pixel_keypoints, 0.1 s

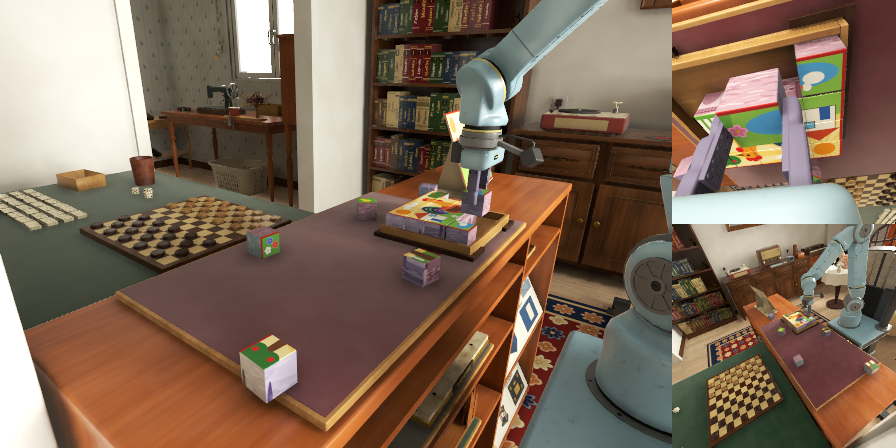R 242 -48 733, -1 94 34, -61 27 -75, 39. Base. Camera 309, 0 -94 -34

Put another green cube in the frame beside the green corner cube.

R644356500640455496630464505 B500500500
